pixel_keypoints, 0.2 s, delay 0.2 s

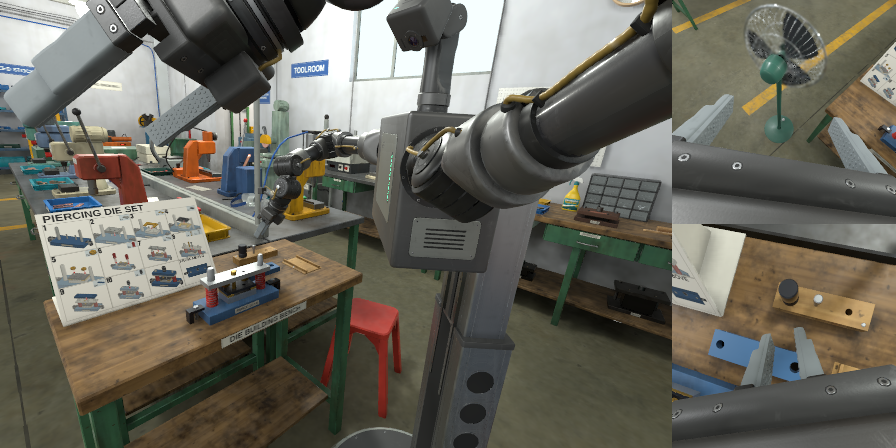R -282 32 1186, -55 75 38, 28 -26 92, 24. L -168 -79 243, -83 53 13, 7 -14 99, 110. Base. Camera 536, 6 -95 -29

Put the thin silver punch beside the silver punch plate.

R436482553420518558425514555 L404198500330362499193312499
